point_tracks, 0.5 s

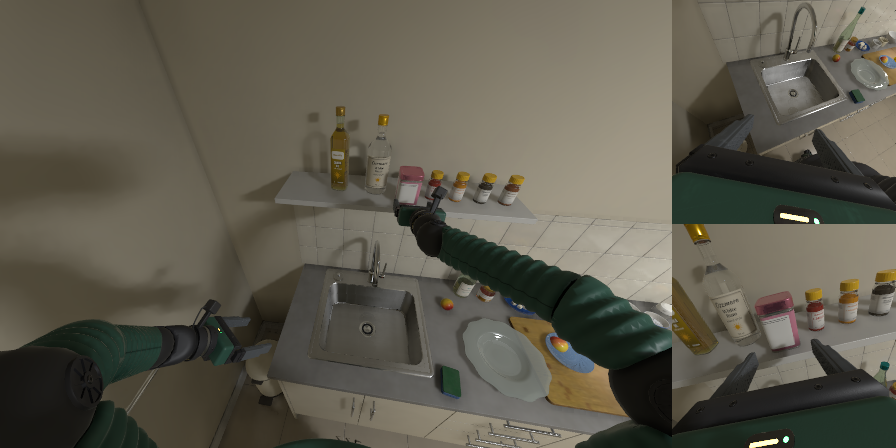R 239 -60 702, 14 -34 93, 99 10 -11, 90. L -230 314 636, 44 32 84, 73 41 -54, 100. Base. Head 8 38. Camera 1060, 0 -79 -62
0: (419.3, 215.9, 0.591)
1: (393.4, 202.2, 0.708)
2: (429.6, 205.4, 0.696)
10: (216.5, 338.1, 0.536)
11: (265.9, 348.4, 0.604)
12: (243.3, 319.7, 0.669)
base: (0.000, 0.000, 0.000)
head: (0.141, 0.665)

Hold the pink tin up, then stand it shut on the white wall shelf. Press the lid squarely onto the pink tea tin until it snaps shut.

0: (422.2, 223.1, 0.556)
1: (394.4, 207.8, 0.674)
2: (432.5, 211.3, 0.662)
10: (216.4, 338.1, 0.536)
11: (265.8, 348.4, 0.604)
12: (243.2, 319.7, 0.669)
head: (0.139, 0.665)
